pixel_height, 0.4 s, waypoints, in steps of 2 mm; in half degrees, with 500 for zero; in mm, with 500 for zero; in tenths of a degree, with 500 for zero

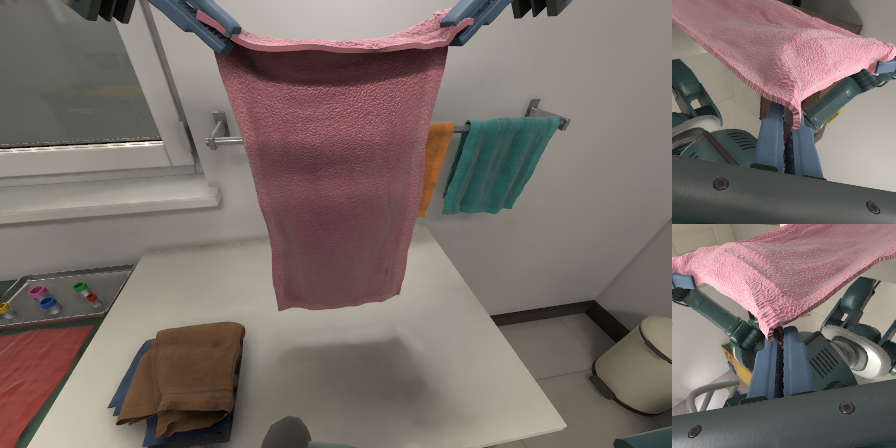R 113 0 301, -70 65 -30, 61 76 22, 3. L -97 4 271, 76 65 -7, 65 -76 0, 4. Base. Camera 1338, 0 60 80, 100 0 0

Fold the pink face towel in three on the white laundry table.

R475069651494500499497 L260078649494500499501 B500500500
